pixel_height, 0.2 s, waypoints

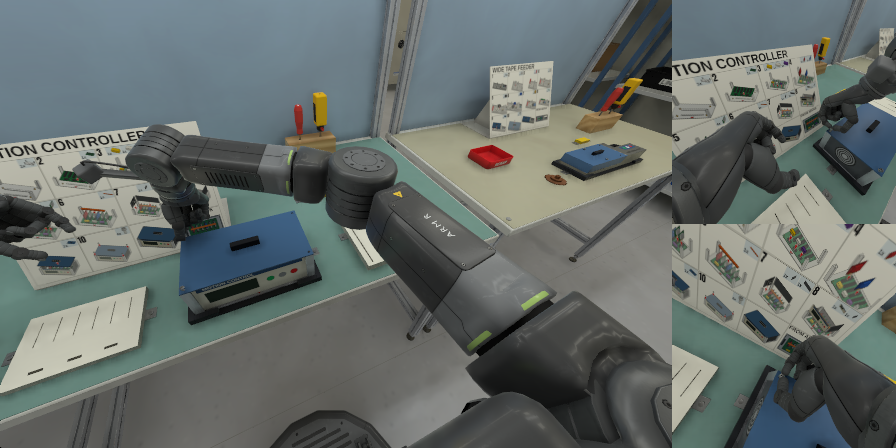R -322 405 358, -5 94 -34, -37 30 88, 0, tips 18 36 106, 19 55 108, 6 44 68, -10 41 60, -21 40 54. L -488 329 281, 64 77 3, 5 0 -100, 30, tips 15 -15 124, 15 -78 126, 6 -44 74, -10 -40 66, -22 -38 59. Base. Camera 503, 2 70 71, 100 -3 0

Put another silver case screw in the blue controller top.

R185237096t500503498i501497499m500500500r500500500l500500500 L051239174500500500499t500501500i500500500m500500499r500500500l501500500 B500500500
